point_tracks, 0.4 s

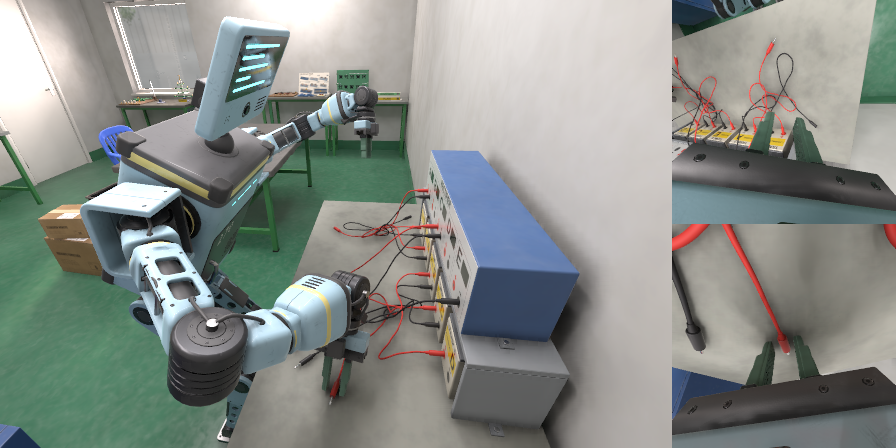R -3 343 657, -15 99 2, 94 14 -30, 28. L 116 -262 1177, 2 98 18, 50 -17 85, 28. Base. Camera 1444, -3 -86 -51
0: (341.8, 329.2, 0.654)
1: (323.0, 381.4, 0.664)
2: (344.3, 388.1, 0.650)
10: (365.3, 121.3, 1.155)
11: (368.1, 154.3, 1.198)
12: (362.8, 154.1, 1.157)
base: (0.000, 0.000, 0.000)

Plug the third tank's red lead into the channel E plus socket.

0: (341.8, 329.5, 0.655)
1: (329.1, 383.6, 0.660)
2: (338.0, 386.4, 0.654)
10: (365.5, 121.4, 1.155)
11: (368.2, 154.4, 1.197)
12: (363.0, 154.2, 1.157)
base: (0.000, 0.000, 0.001)
